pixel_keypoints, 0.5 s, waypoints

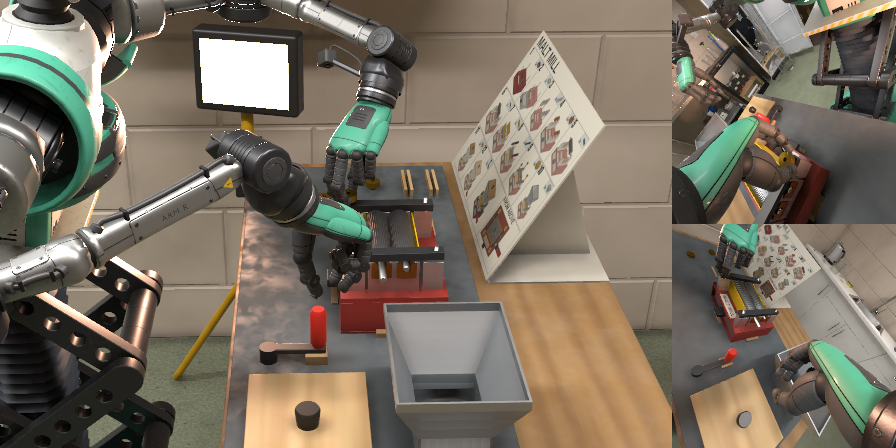R -9 69 1219, 0 87 49, 80 -29 52, 18, tips 15 31 124, 23 63 125, 6 64 125, -10 40 66, -21 39 60. L 17 -48 1544, 0 88 47, 50 -41 76, 16, tips 17 -31 124, 24 -61 125, 7 -63 125, -10 -42 56, -22 -42 51. Base. Camera 858, 0 -87 -49

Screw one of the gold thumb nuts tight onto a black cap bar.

R491454500477596499506579501t500501500m501500500r500500500l499500500 L513341499525452491499454505t500501500i500499500m500499500r500500500l501500500 B500500500
